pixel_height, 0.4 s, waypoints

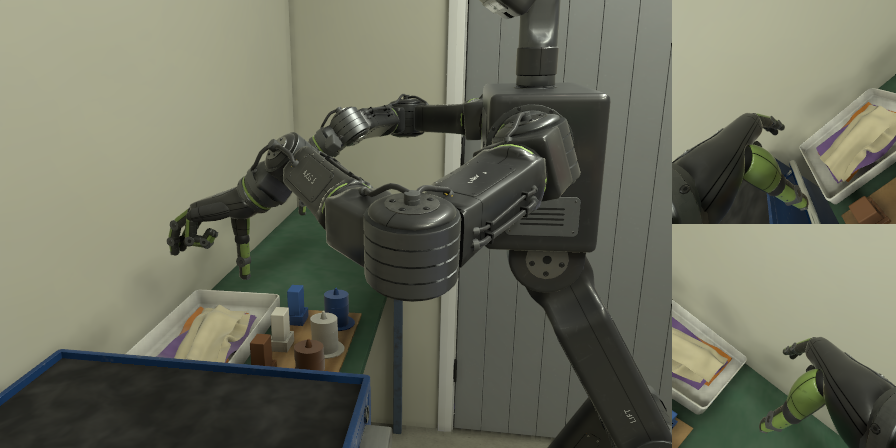R -134 309 1249, -30 95 2, -95 -30 8, 96, tips 15 -12 123, 24 104 125, 7 106 125, -10 40 66, -21 39 60. L -200 309 891, -26 96 8, 91 27 -33, 96, tips 15 12 123, 24 -105 124, 6 -106 125, -10 -40 66, -22 -39 59. Base. Camera 532, -1 28 96, 100 2 0

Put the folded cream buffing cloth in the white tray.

R295189238501503507500t500500500i500502500m500500500r500500501l501500500 L223251243504498511500t500500500i500500500m500500500r500500499l500500500 B500500500
